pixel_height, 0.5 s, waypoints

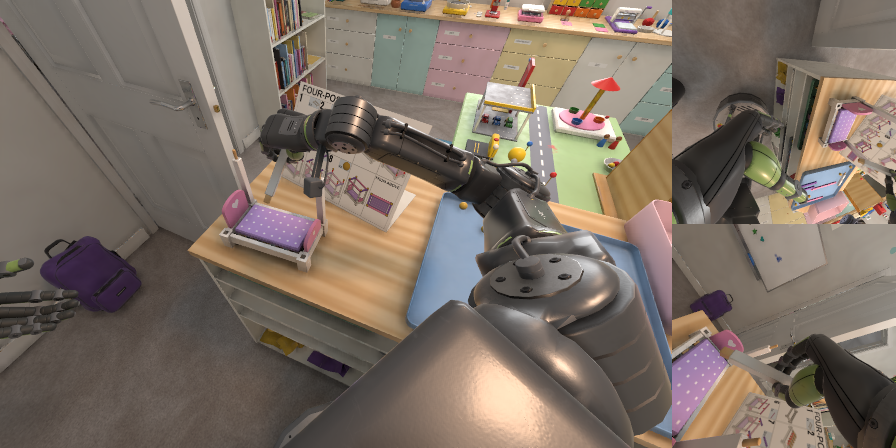R -113 350 485, -17 83 54, -93 -32 20, 14, tips 15 30 124, 23 59 126, 6 60 126, -10 43 57, -22 42 52. L -429 372 200, 90 18 39, 22 -97 -6, 96, tips 15 12 123, 21 -106 124, 4 -106 125, -13 -107 122, -28 -104 102. Base. Head -37 49. Camera 619, 0 76 65, 100 0 0

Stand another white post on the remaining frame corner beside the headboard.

R237163263553520461486t501508498i499494498m500496499r500500500l500500500 L046283247500500500500 B500500500
